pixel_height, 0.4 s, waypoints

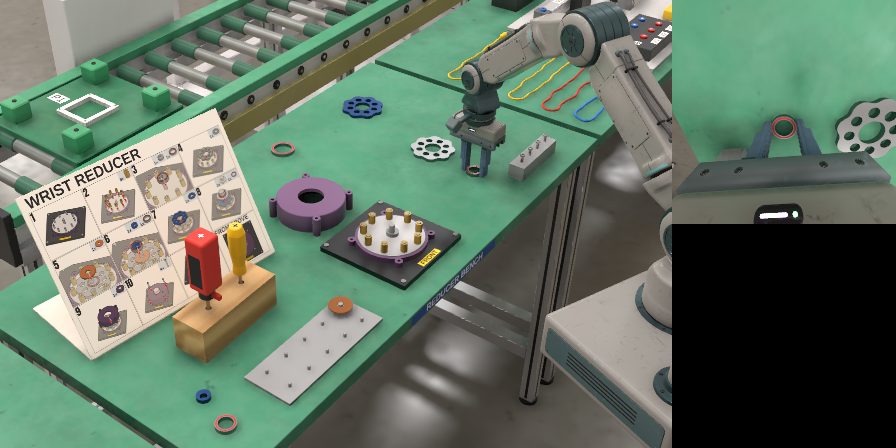R 297 1138 1756, 1 100 0, -77 1 64, 35. Base. Camera 1152, 0 59 81, 100 0 0

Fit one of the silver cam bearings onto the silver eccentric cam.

R470162036500500500465
